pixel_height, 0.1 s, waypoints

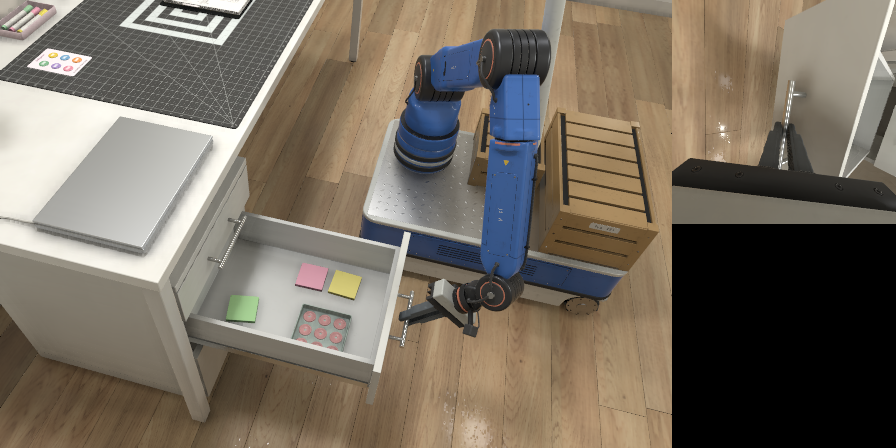R 242 1193 721, -64 76 15, -73 -66 19, 12. Camera 1247, 4 76 65, 100 -5 0

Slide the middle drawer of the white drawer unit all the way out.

R408317052500500499516
